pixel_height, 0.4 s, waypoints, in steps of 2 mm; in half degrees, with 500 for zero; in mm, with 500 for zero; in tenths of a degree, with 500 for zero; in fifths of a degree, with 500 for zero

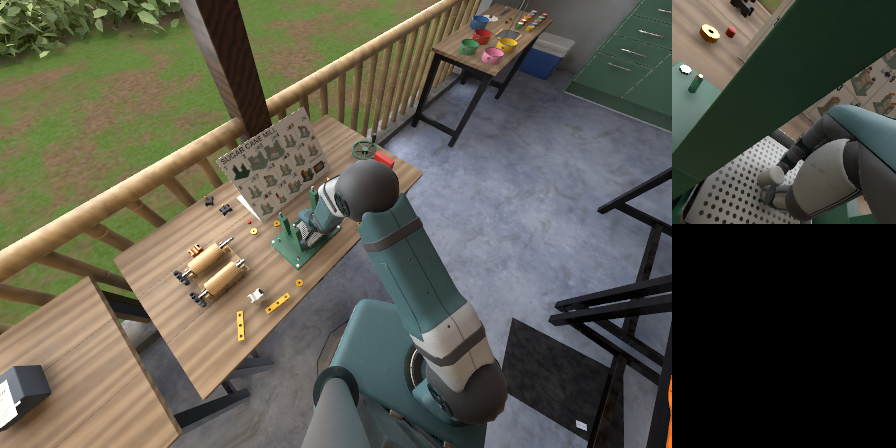R -105 820 443, 4 100 5, -59 -2 81, 3, tips 16 34 124, 16 60 125, 7 45 63. Base. Head 26 61. Camera 1626, 0 87 49, 100 0 0

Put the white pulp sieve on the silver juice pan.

R310226404501499499497t500504499i500494499m500500500 B500500500
